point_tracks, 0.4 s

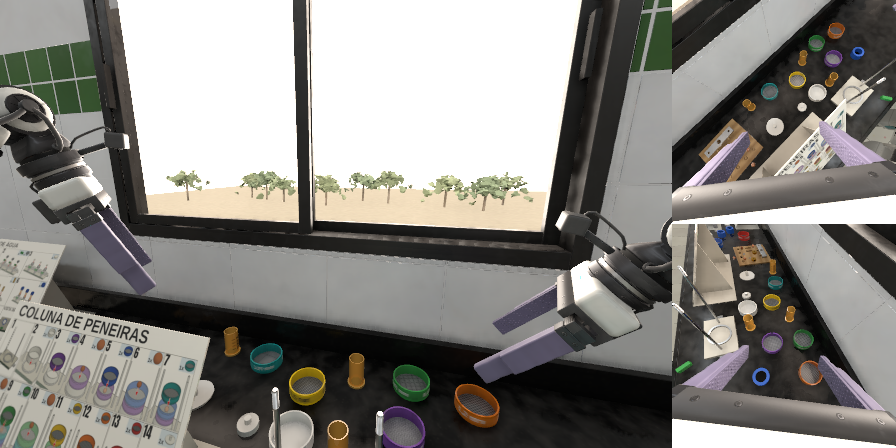R 248 187 408, -49 67 55, 64 -15 76, 128. L -331 79 450, 33 84 42, 60 16 -79, 128. Base. Head 3 12. Camera 1403, 0 -98 -20
0: (572.5, 305.0, 0.341)
1: (485.9, 371.5, 0.352)
2: (503.0, 322.7, 0.464)
10: (90.2, 208.5, 0.399)
11: (142.3, 284.1, 0.392)
12: (140.6, 257.8, 0.508)
base: (0.000, 0.000, 0.000)
head: (0.044, 0.204)

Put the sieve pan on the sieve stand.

0: (572.9, 304.9, 0.341)
1: (486.1, 371.4, 0.351)
2: (503.2, 322.6, 0.463)
10: (89.7, 208.6, 0.399)
11: (141.7, 284.3, 0.392)
12: (140.2, 257.9, 0.508)
base: (0.000, 0.000, 0.219)
